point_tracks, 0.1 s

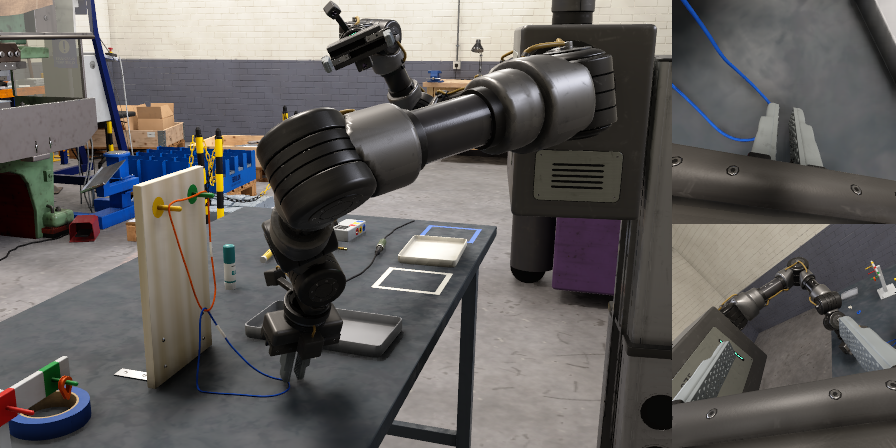R 41 -313 1354, -1 35 -94, -92 37 14, 110. L -68 231 1160, -18 78 59, 90 -11 42, 13. Camera 529, 0 -97 -25
0: (356.0, 44.3, 1.467)
1: (390.2, 37.8, 1.345)
2: (324.8, 66.4, 1.364)
10: (303.6, 316.0, 1.089)
11: (301.3, 368.3, 1.167)
12: (281.8, 372.4, 1.153)

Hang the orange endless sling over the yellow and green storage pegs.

0: (356.0, 44.3, 1.466)
1: (390.2, 37.7, 1.345)
2: (324.7, 66.3, 1.363)
10: (303.2, 303.2, 1.082)
11: (303.7, 356.0, 1.162)
12: (278.2, 361.2, 1.144)
